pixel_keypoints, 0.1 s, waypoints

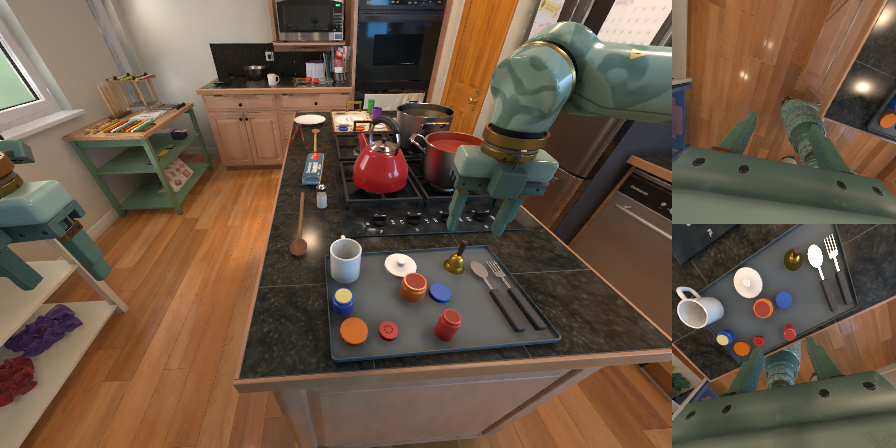R 225 0 403, 1 78 63, 98 11 -15, 58. L -352 65 322, 1 78 63, 98 -12 14, 72. Base. Head -10 39. Camera 503, 0 -78 -63

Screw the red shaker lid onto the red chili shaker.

R667392502611494503662503500 L149455503269564502189580502 B500473507
